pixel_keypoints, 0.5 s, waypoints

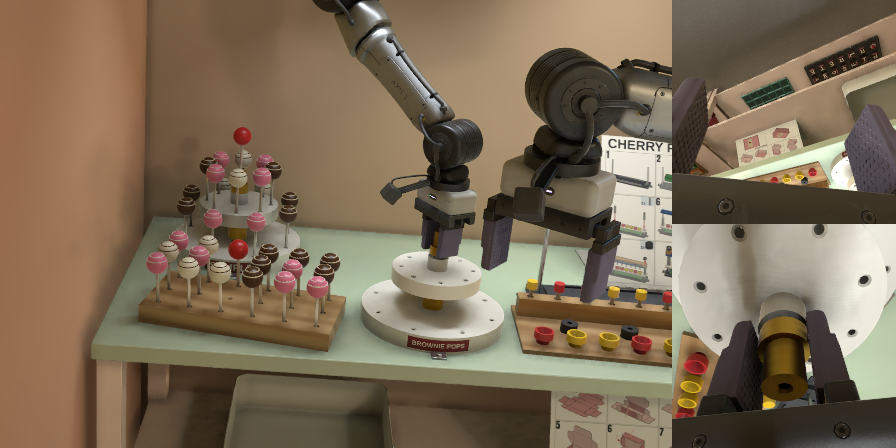R 171 35 1655, -8 93 35, -52 -34 79, 31. L 200 43 973, -8 94 34, -80 -27 54, 94. Base. Camera 724, 8 -94 -34

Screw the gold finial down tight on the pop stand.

R611426499598535502608525498 L724388500
